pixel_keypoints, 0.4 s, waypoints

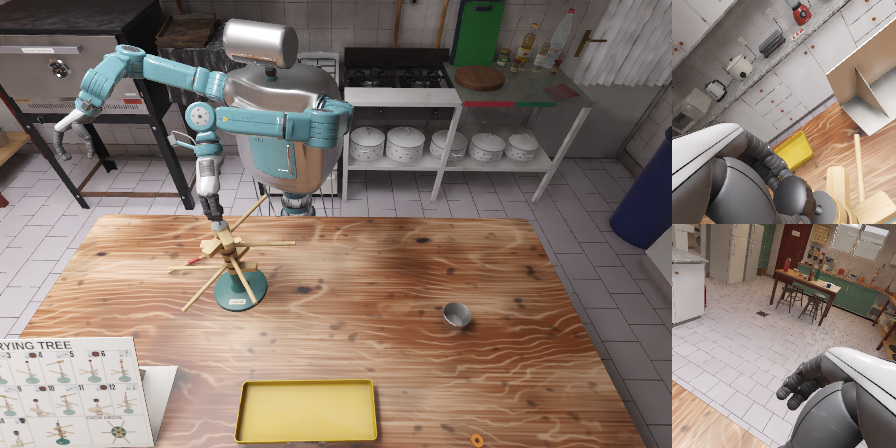R -782 -208 1061, 3 93 38, -100 5 -6, 56, tips 16 11 125, 22 82 126, 4 82 125. L -305 -35 885, 0 69 72, -19 -71 68, 33, tips 14 -22 124, 21 -71 125, 4 -69 125. Base. Camera 979, 0 -69 -73

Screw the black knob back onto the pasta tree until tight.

R231335500258396501229397500t500500500i500500500m500500500 L369431516382477509381493521t501480495i499514496m501506498 B500501500
